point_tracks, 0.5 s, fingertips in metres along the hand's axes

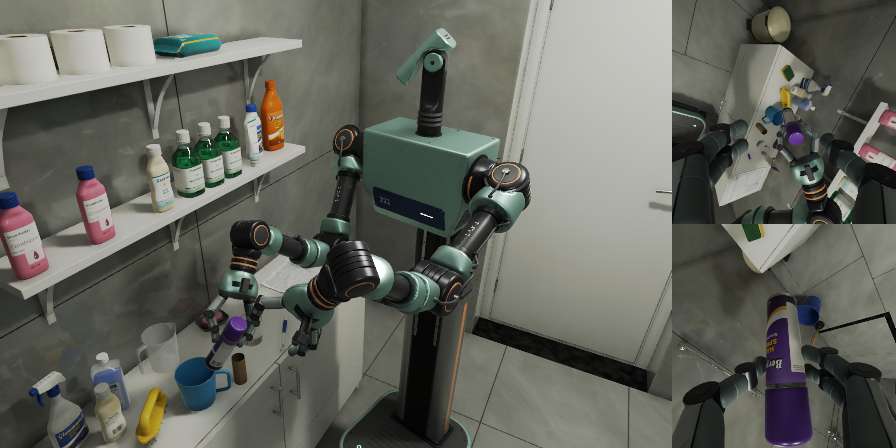R -237 250 1021, -17 96 -22, 85 26 46, 35, tips 0 -26 144, 12 26 146, -12 26 146. L -111 198 855, -59 55 60, -78 -57 -24, 79, tips 0 49 145, 12 -47 147, -12 -47 147. Camera 1135, 0 -88 -47
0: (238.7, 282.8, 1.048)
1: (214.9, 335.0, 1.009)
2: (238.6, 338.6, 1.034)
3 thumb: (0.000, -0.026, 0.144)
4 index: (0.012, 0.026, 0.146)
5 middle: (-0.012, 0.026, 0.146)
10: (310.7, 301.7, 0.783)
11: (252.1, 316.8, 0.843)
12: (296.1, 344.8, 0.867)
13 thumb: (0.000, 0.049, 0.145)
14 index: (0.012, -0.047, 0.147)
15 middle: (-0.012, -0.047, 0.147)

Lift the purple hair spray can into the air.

0: (238.7, 282.5, 1.049)
1: (217.9, 335.1, 1.013)
2: (235.3, 337.8, 1.031)
3 thumb: (0.000, 0.004, 0.132)
4 index: (0.012, 0.001, 0.137)
5 middle: (-0.012, 0.001, 0.137)
10: (267.6, 293.4, 0.836)
11: (224.2, 303.9, 0.916)
12: (268.7, 325.8, 0.937)
14 index: (0.012, -0.048, 0.147)
15 middle: (-0.012, -0.048, 0.147)
